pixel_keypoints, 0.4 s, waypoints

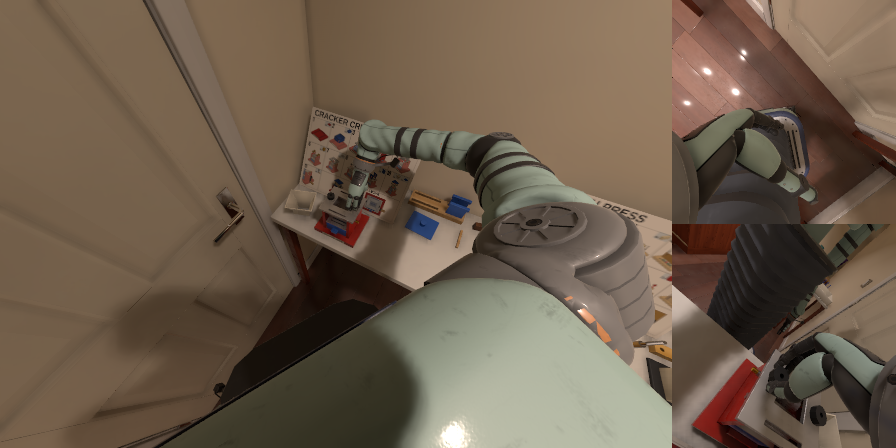R 65 -61 705, 3 54 84, -52 72 -45, 17, tips 13 24 104, 19 53 105, 3 54 104. L -261 527 785, 34 -39 85, 25 -84 -49, 81, tips 13 10 103, 18 -89 104, 3 -90 105. Base. Head -29 57. Camera 1563, 0 -54 -84

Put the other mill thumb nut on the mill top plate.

R522431507521468501518475510t500517495i498489496m501496499 L401779500t500500500 B500500500
